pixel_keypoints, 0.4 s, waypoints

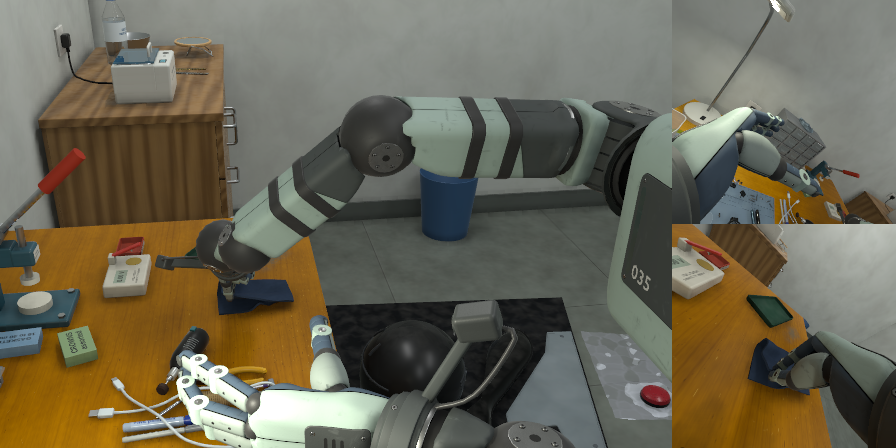R -169 109 1115, -11 79 61, 17 -59 79, 0, tips 13 33 105, 14 44 106, 5 37 58, -8 35 52. L -56 88 494, -45 -42 79, 89 -23 39, 81, tips 13 10 103, 18 -89 104, 3 -89 105, -11 -90 102. Camera 628, 0 -90 -44

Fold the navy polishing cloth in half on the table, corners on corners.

R393497500384594494389579498t500507498i501494498m500500500r500500500 L496852500
